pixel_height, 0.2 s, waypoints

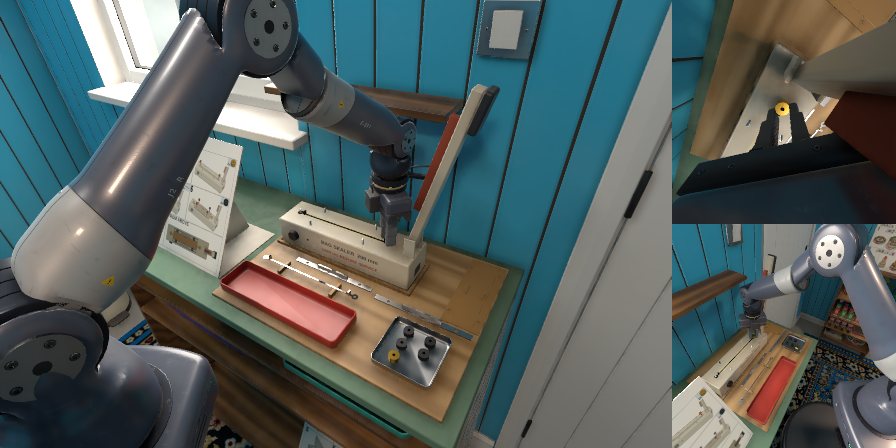R 80 497 630, 0 100 0, 25 0 -97, 18. Base. Camera 600, -3 59 81, 100 6 0

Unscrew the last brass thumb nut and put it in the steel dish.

R388235105500503500515 B500500500
